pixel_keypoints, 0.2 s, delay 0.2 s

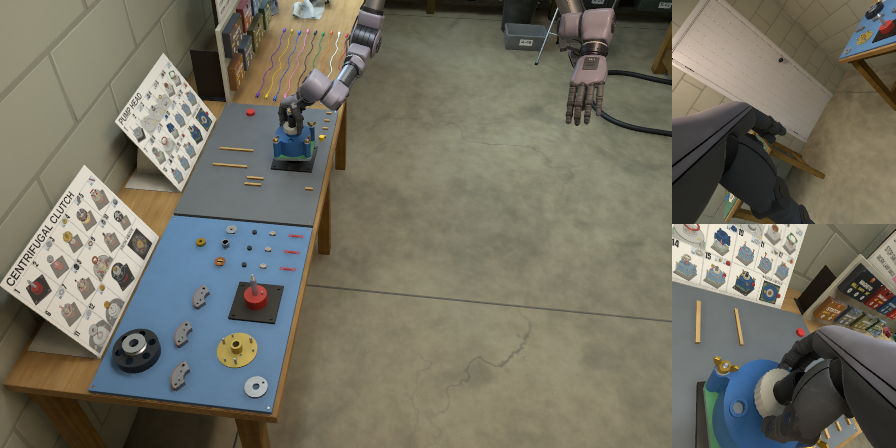R -143 -321 1859, -1 71 70, -67 -53 52, 52, tips 15 14 124, 23 80 126, 5 81 125, -12 43 56, -28 40 51. L 611 -281 1432, 11 89 44, 52 -43 74, 96, tips 15 12 123, 26 -105 124, 5 -106 125, -16 -106 122, -40 -102 103. Base. Camera 1213, 0 -71 -70

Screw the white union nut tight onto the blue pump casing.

R454305500466360501447346500t500499500i500501500m500501500r500500500l500500500 L743261500 B500500500
